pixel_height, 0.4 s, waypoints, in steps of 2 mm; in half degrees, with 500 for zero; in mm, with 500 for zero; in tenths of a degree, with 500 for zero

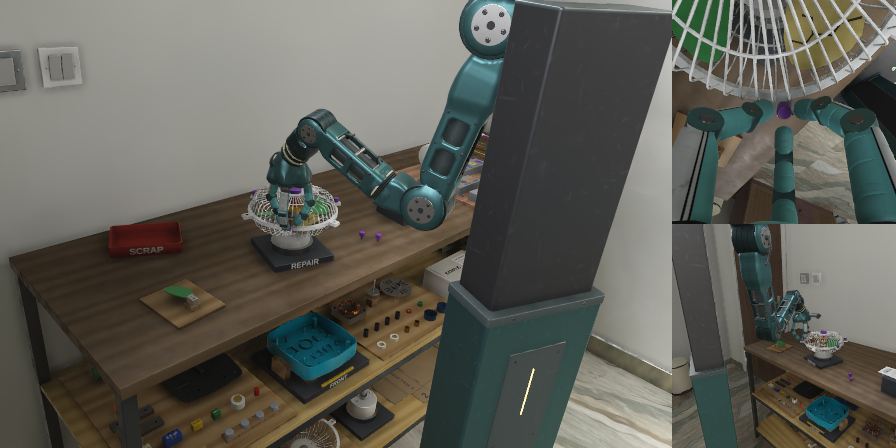R -67 560 1149, 0 100 0, 78 0 -63, 21, tips 0 -19 152, 17 10 152, -16 9 152. Base. Camera 1530, 3 44 90, 100 -7 0

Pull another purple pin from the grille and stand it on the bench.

R287223481500501500499t500501501i500500500m500500500 B500500501
